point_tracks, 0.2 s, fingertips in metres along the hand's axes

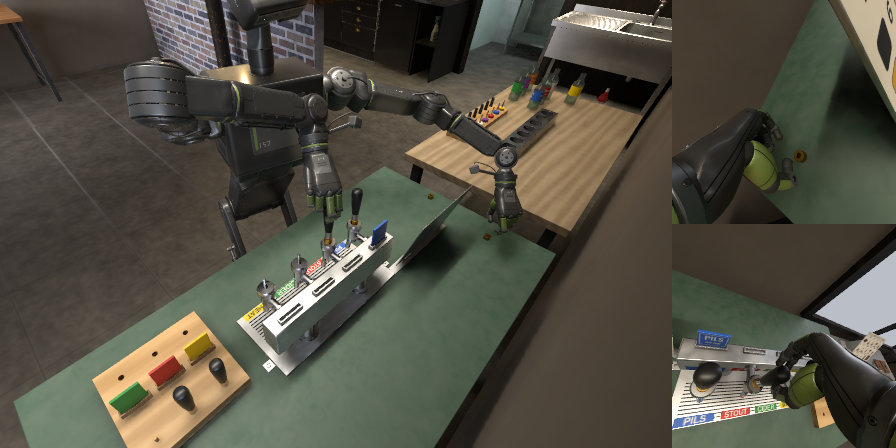R -17 -32 784, -3 72 69, 31 66 -68, 27, tips 15 25 124, 24 66 126, 6 68 125, -10 40 66, -22 39 60. L 509 13 1087, -4 73 68, -7 -68 73, 19, tips 17 -24 107, 17 -70 108, 6 -44 74, -10 -40 66, -21 -39 60. Base. Camera 1590, 3 -73 -69
0: (328.7, 166.3, 0.702)
1: (324.8, 203.3, 0.800)
2: (330.8, 216.0, 0.769)
3 thumb: (0.015, 0.025, 0.124)
4 index: (0.024, 0.066, 0.126)
5 middle: (0.006, 0.068, 0.125)
6 ring: (-0.010, 0.040, 0.066)
7 little: (-0.022, 0.039, 0.060)
10: (506.3, 197.9, 1.006)
11: (489.7, 222.9, 1.101)
12: (494.6, 231.1, 1.073)
13 thumb: (0.017, -0.024, 0.107)
14 index: (0.017, -0.070, 0.108)
15 middle: (0.006, -0.044, 0.074)
16 ring: (-0.010, -0.040, 0.066)
17 little: (-0.021, -0.039, 0.060)
base: (0.000, 0.000, 0.000)

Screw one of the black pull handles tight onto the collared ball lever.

0: (328.7, 166.3, 0.702)
1: (323.5, 206.2, 0.792)
2: (331.7, 212.6, 0.777)
3 thumb: (0.015, 0.028, 0.125)
4 index: (0.024, 0.062, 0.126)
5 middle: (0.006, 0.063, 0.125)
10: (506.3, 198.0, 1.006)
11: (489.7, 223.0, 1.101)
12: (494.6, 231.2, 1.073)
13 thumb: (0.017, -0.023, 0.107)
14 index: (0.018, -0.070, 0.108)
